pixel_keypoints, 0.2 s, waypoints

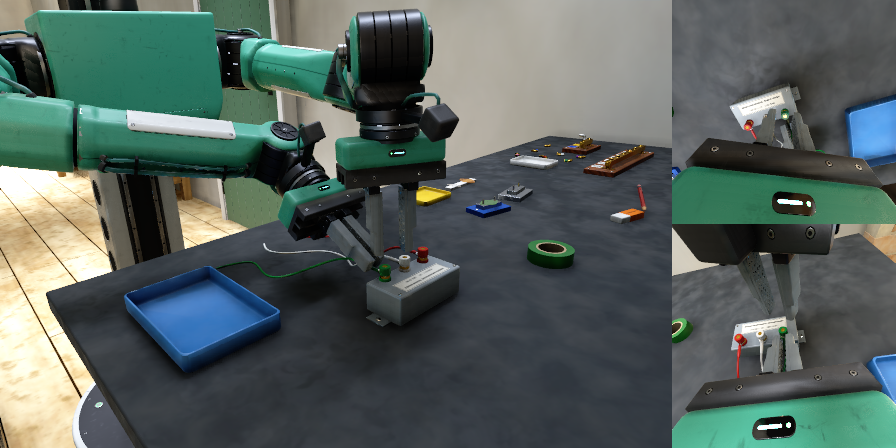R 41 42 576, 60 68 -42, -74 27 -62, 6. L 64 20 535, 6 95 32, -97 12 -19, 24. Camera 301, -4 -94 -35

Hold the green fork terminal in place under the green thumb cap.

R460410493532498531491523482 L576307600539457560602456576
